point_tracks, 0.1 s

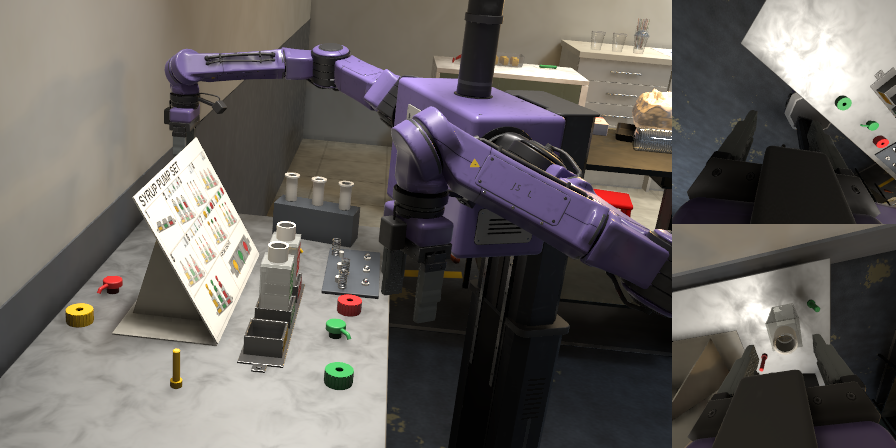R -362 -161 1867, -8 93 35, 7 -34 94, 79. L 95 98 1030, -8 93 35, -44 -35 83, 74. Base. Camera 705, 8 -93 -35
0: (184.0, 106.1, 1.825)
1: (178.1, 161.2, 1.821)
2: (188.7, 150.4, 1.913)
10: (417.5, 211.8, 0.988)
11: (389.5, 282.8, 1.068)
12: (426.0, 312.9, 0.991)
base: (0.000, 0.000, 0.000)

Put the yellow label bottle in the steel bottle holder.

0: (184.8, 122.1, 1.839)
1: (178.7, 176.7, 1.835)
2: (189.6, 165.4, 1.927)
10: (417.3, 211.7, 0.988)
11: (389.4, 282.6, 1.069)
12: (425.8, 312.8, 0.991)
